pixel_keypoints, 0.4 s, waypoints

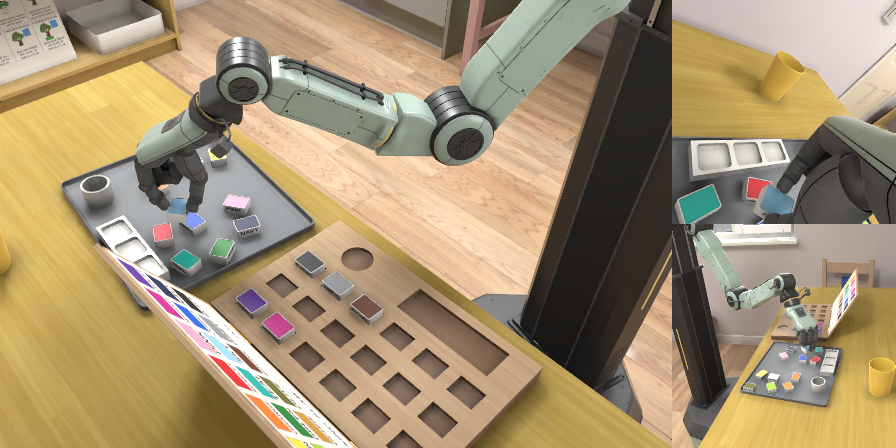R -252 -35 1007, -1 73 68, -99 -9 8, 13, tips 19 33 149, 21 77 150, 8 52 79, -13 49 70. Base. Camera 1607, 0 -73 -68

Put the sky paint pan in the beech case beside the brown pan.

R370411451387504457374505453t501507499i500494499m500500499r500502499 B500500500
